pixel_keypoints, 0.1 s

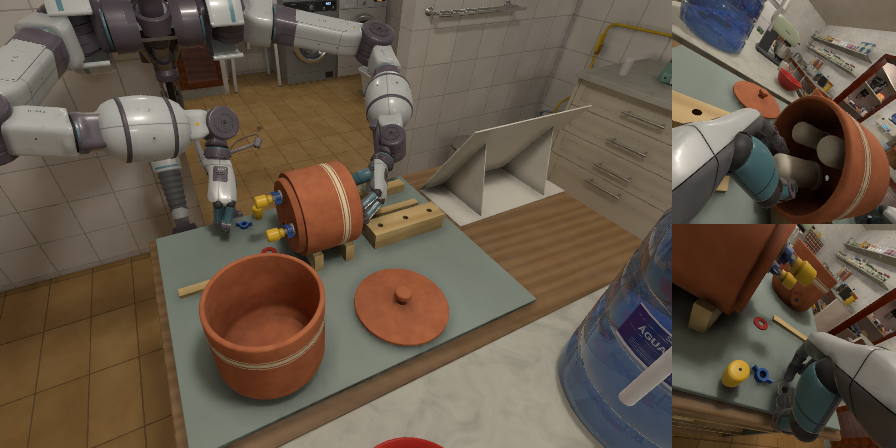R -291 1 968, -19 77 60, 18 63 -75, 12, tips 25 35 134, 26 78 135, 8 55 81. L 10 -46 942, -86 50 -5, -43 -68 59, 41, tips 22 -28 153, 30 -88 154, 6 -90 154. Base. Camera 656, 2 -77 -64

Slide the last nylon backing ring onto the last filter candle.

R385431476388485477388493486t500502498i501496498m500500500 L543437500499462495507480505t503473493i499518495m500510497 B500500500
